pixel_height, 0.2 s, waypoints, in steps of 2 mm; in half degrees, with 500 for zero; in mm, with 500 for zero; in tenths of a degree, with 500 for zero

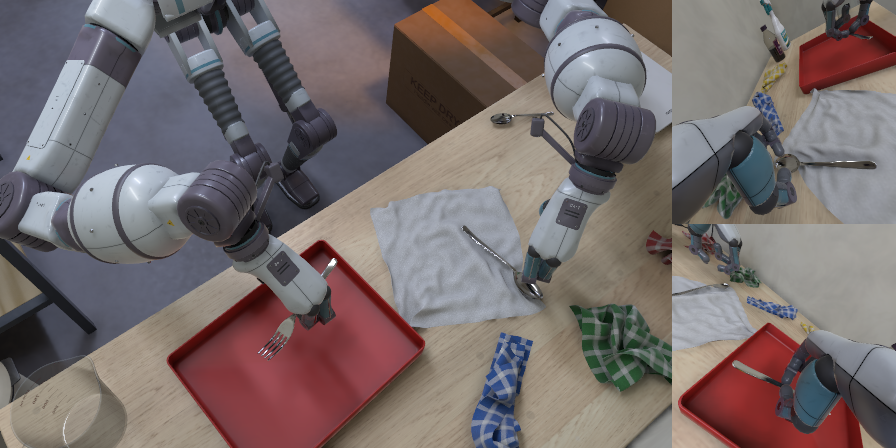R -55 870 350, 0 100 0, 74 0 -67, 0, tips 24 46 133, 28 67 135, 9 55 83. L 331 875 439, 3 100 5, 40 -6 92, 11, tips 24 -34 133, 27 -77 135, 8 -54 92. Base. Camera 1790, 0 87 50, 100 0 0

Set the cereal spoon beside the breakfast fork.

R301307460t501503498i501497498m500500500 L529258456499514501495t500495498i500504498m500500499 B500500500
